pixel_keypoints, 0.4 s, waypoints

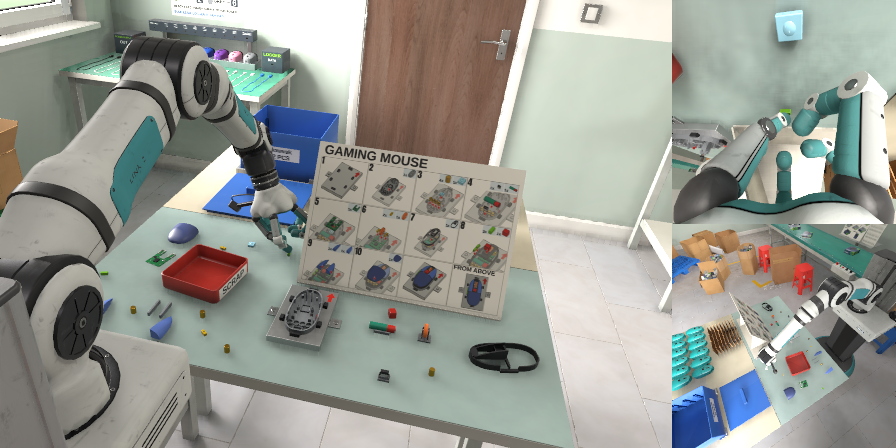R -109 52 1174, 27 91 32, 91 -35 21, 20, tips 0 1 146, 25 -8 108, 16 22 109, -16 22 109, -26 -9 108. Base. Camera 659, 7 -86 -50

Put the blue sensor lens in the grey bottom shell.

R426462494433542494453530495t500494503i500500501m501500500r500500500l500500501 B500500500
